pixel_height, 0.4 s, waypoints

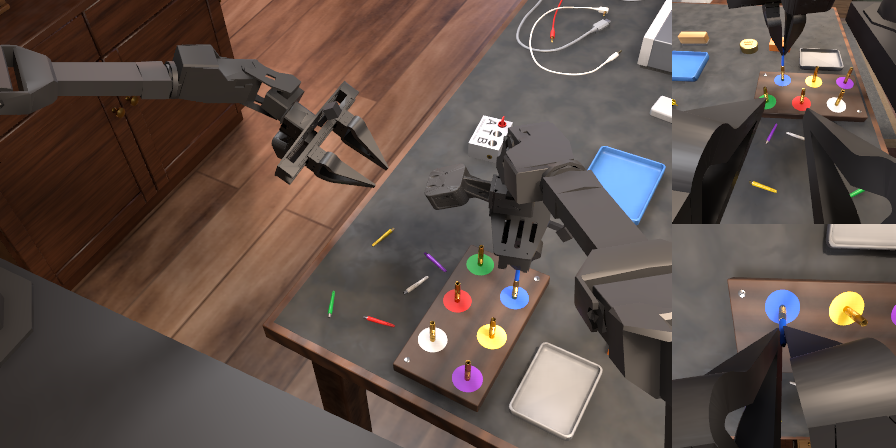R 149 757 575, 0 100 -1, -28 -1 -96, 3. L -25 680 675, 76 47 -45, -59 22 -78, 28. Camera 853, -8 75 65, 99 11 0

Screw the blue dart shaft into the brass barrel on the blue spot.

R517261095500593499497 L372172172
